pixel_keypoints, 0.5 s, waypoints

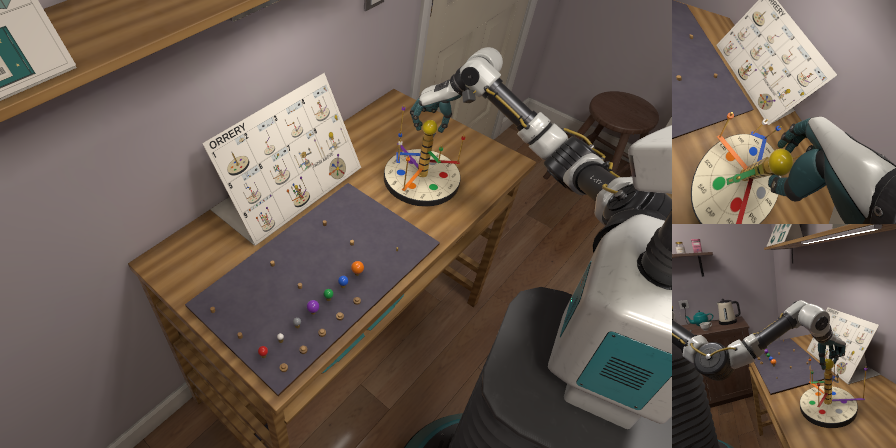R 254 -264 1449, 1 67 75, -96 -21 20, 43, tips 15 18 125, 24 75 126, 6 75 126, -10 40 66, -22 39 60. Base. Camera 1902, 0 -67 -75

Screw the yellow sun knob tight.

R598296500599350508585355493t500505500i500496499m500495499r500500500l500500499 B500500500
